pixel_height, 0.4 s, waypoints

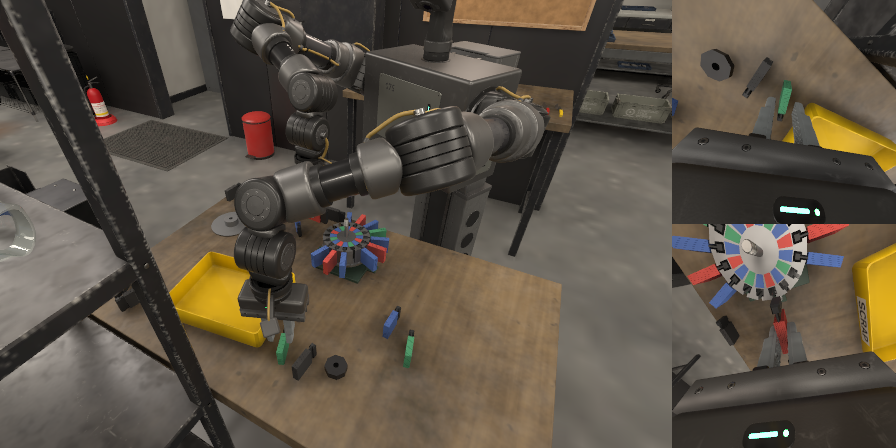R -64 510 737, 0 100 1, -54 1 -84, 11. L -111 567 411, 0 100 1, -99 0 12, 25. Base. Camera 641, -1 60 80, 100 1 0

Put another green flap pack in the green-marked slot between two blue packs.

R316214117499492500489 L279334073499500500500 B500500500
